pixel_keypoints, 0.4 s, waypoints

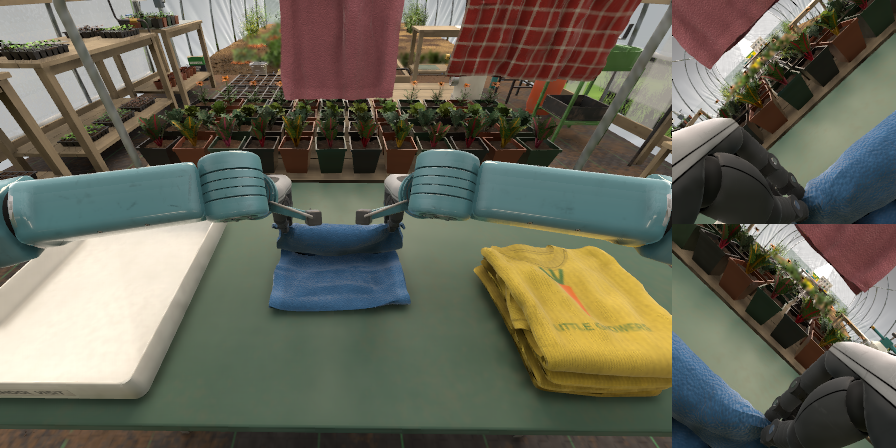R 104 -4 534, 1 61 79, 0 -79 61, 0, tips 15 38 125, 21 52 126, 4 53 126. L -96 -2 532, 0 61 79, 0 79 -61, 0, tips 16 -38 125, 22 -50 126, 3 -46 125. Base. Head 0 40. Camera 449, 0 -77 -64

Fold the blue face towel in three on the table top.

R568437474556512483555499483t504536482i498476488m501488494 L434439472446514482447500482t503464482i496523488m503510493
